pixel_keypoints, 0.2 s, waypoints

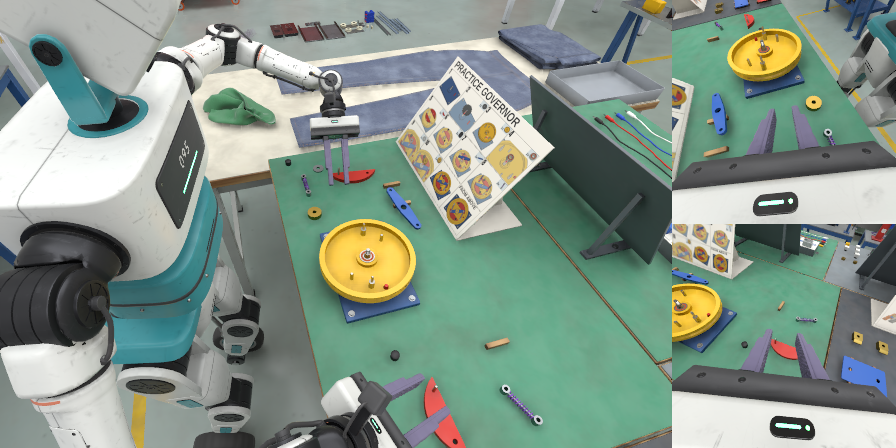R 135 259 538, 67 6 74, 54 64 -54, 44. L 7 -117 972, 8 100 -1, -99 8 -7, 30. Base. Camera 735, 0 -65 -76

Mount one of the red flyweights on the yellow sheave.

R543801499 L495365500493433499510430501 B500500500
